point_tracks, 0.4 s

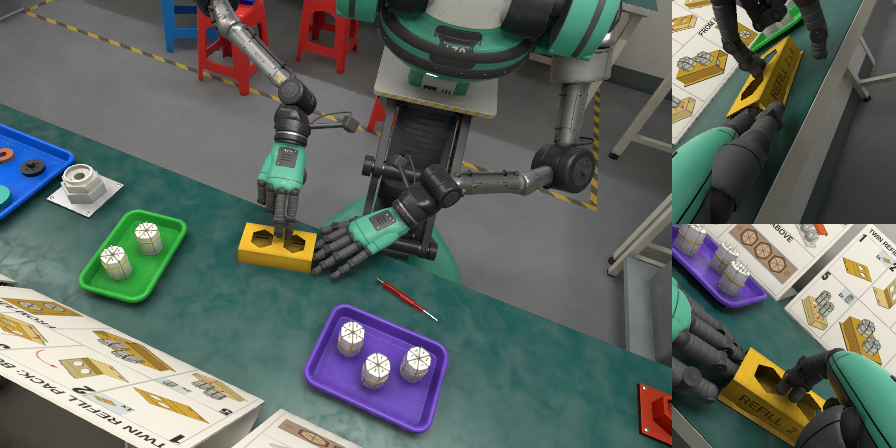R -89 -8 836, -13 82 55, -9 55 -83, 61, tips 15 10 124, 23 85 126, 7 86 126, -10 40 66, -21 39 59. L 29 68 880, -30 70 65, 86 -9 49, 30, tips 55 -104 74, 27 -143 97, 4 -154 101, -17 -145 97, -39 -121 88. Base. Camera 1470, 11 -65 -75
0: (292.1, 160.5, 0.769)
1: (290.7, 207.4, 0.869)
2: (283.0, 231.1, 0.802)
3: (0.015, 0.010, 0.124)
4: (0.023, 0.085, 0.126)
5: (0.007, 0.086, 0.126)
6: (-0.010, 0.040, 0.066)
7: (-0.021, 0.039, 0.059)
10: (371.8, 213.9, 0.802)
11: (360.8, 256.2, 0.893)
12: (339.1, 259.4, 0.868)
13: (0.055, -0.104, 0.074)
14: (0.027, -0.143, 0.097)
15: (0.004, -0.154, 0.101)
16: (-0.017, -0.145, 0.097)
17: (-0.039, -0.121, 0.088)
base: (0.000, 0.000, 0.000)

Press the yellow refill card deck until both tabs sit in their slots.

0: (291.6, 161.8, 0.761)
1: (290.3, 209.0, 0.861)
2: (282.7, 232.4, 0.796)
4: (0.023, 0.084, 0.126)
5: (0.007, 0.081, 0.126)
6: (-0.010, 0.040, 0.065)
7: (-0.021, 0.039, 0.060)
10: (369.8, 220.3, 0.810)
11: (359.7, 260.7, 0.900)
12: (344.6, 263.9, 0.885)
14: (0.027, -0.142, 0.099)
15: (0.002, -0.125, 0.123)
17: (-0.040, -0.122, 0.085)
